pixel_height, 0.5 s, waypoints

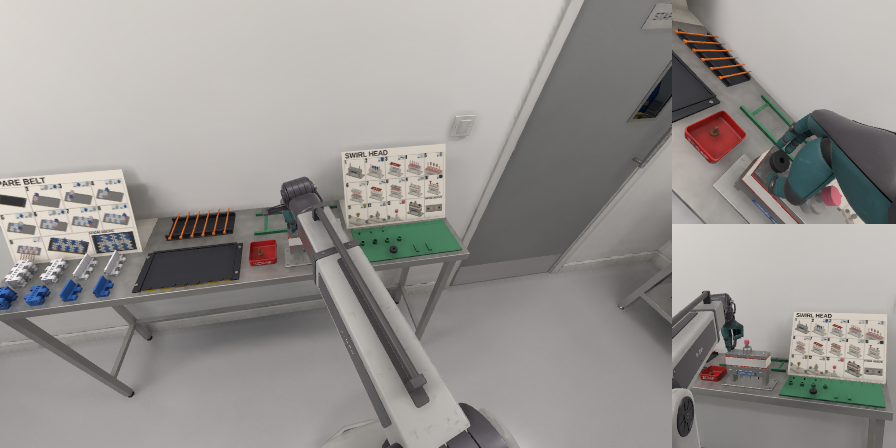R -146 618 666, 0 100 0, -33 0 94, 38, tips 15 21 122, 24 74 123, 7 74 123, -8 31 78, -18 32 70. Base. Head -12 43. Camera 786, 0 68 73, 100 0 0

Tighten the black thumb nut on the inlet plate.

R283218166500500501500t500499500i500499500m500500500r500500499l500500500 B500500500
